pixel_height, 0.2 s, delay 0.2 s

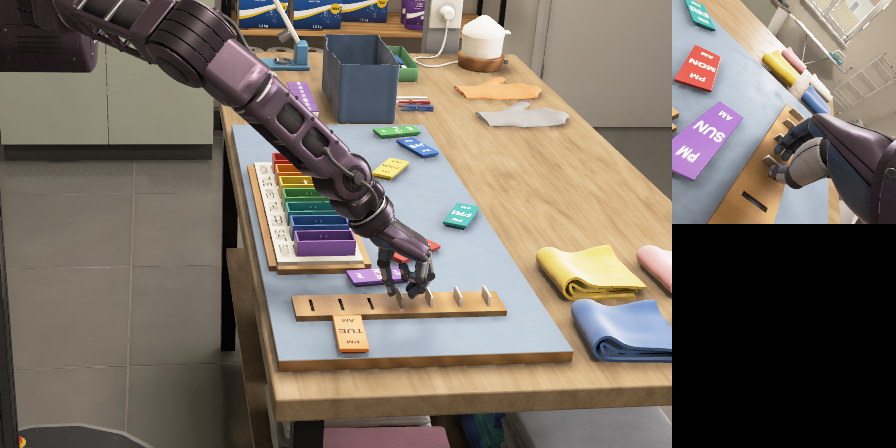R 131 721 1404, 0 100 0, 99 0 15, 14, tips 13 26 105, 20 53 105, 5 53 105, -8 34 55, -18 33 50. Base. Camera 773, 2 41 91, 100 -5 0

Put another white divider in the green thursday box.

R401291046500500500498t500503500i500498500m500498500r500500500l500500500 B500500500
